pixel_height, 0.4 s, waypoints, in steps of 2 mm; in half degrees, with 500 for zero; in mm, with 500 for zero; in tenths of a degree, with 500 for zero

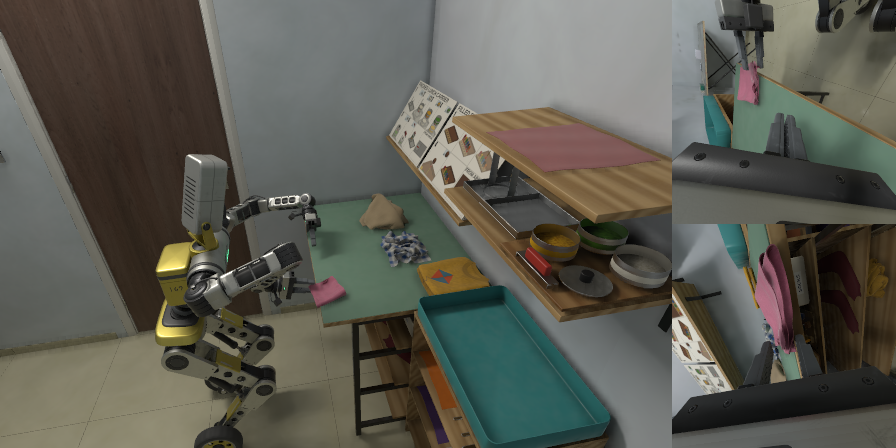R -153 1029 1183, 95 26 16, -25 97 -4, 32. L -146 977 1410, 13 62 -78, -10 79 61, 3. Base. Camera 1826, -3 53 85, 100 5 0

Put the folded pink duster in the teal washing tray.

R309286398500500500498 L313242425502500500504 B501500500
